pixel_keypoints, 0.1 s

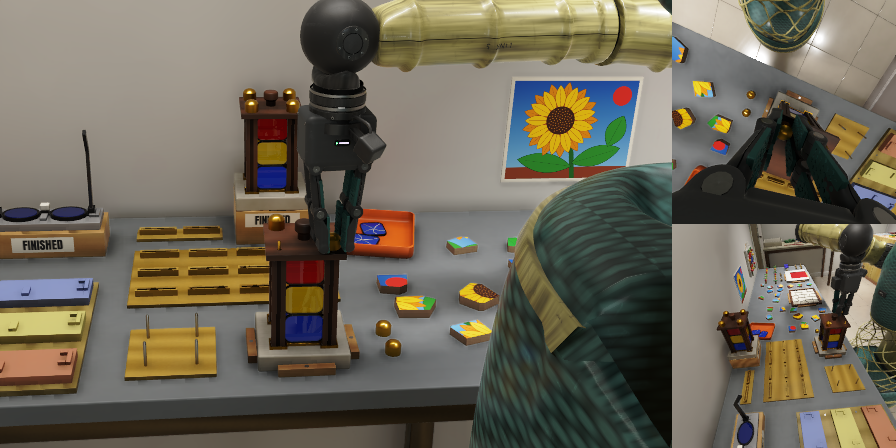R -4 8 1113, -4 92 39, -97 6 -24, 16. Base. Camera 1426, 3 -92 -40

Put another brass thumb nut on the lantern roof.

R498365501506513495484508507 B500500500
